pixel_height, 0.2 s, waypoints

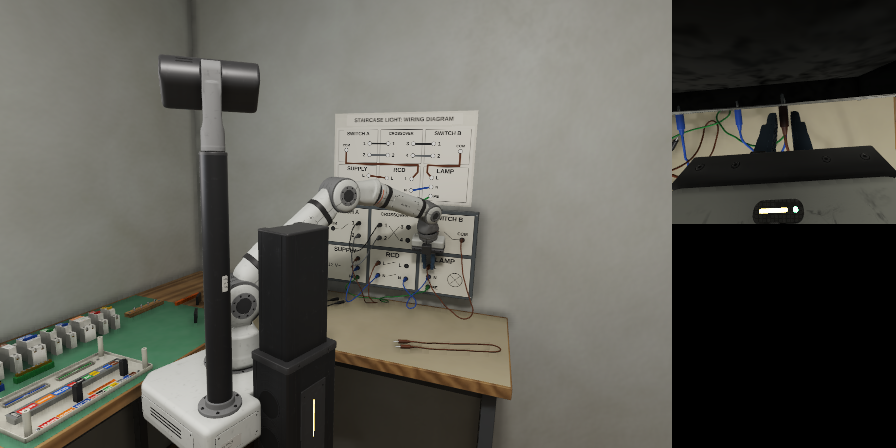R 348 377 1411, 14 93 35, 93 0 -37, 17. Base. Camera 556, 0 16 99, 100 -2 0

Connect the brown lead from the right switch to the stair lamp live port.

R428264179499500500506 B500500500
